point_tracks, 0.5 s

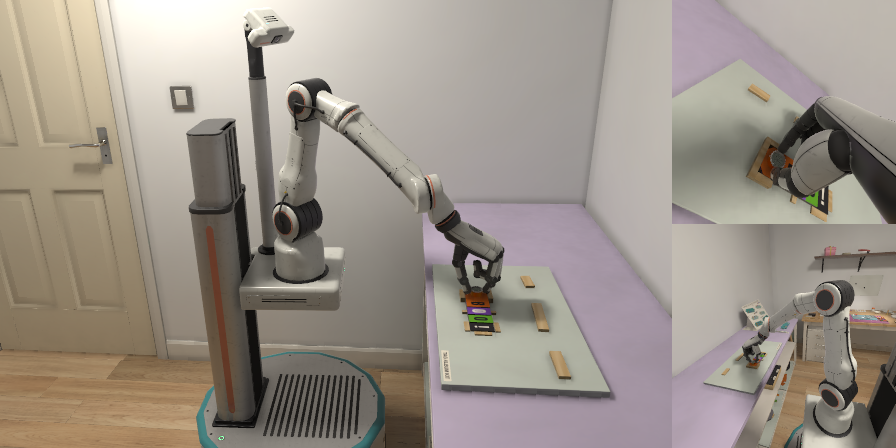R 360 160 1477, 4 93 37, 99 1 -12, 12, tips 19 43 177, 23 90 178, 10 63 99, -14 59 88, -31 57 79. Base. Camera 770, -3 -93 -37
0: (478.7, 242.6, 1.433)
1: (469.8, 285.6, 1.479)
2: (482.8, 285.8, 1.475)
3: (0.019, 0.043, 0.177)
4: (0.023, 0.090, 0.178)
5: (0.010, 0.063, 0.099)
6: (-0.014, 0.059, 0.088)
7: (-0.031, 0.057, 0.079)
base: (0.000, 0.000, 0.000)

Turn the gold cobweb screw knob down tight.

0: (478.7, 242.3, 1.433)
1: (469.1, 285.4, 1.480)
2: (483.5, 285.6, 1.475)
3: (0.008, 0.042, 0.177)
4: (0.035, 0.091, 0.178)
5: (0.010, 0.063, 0.098)
7: (-0.030, 0.057, 0.079)
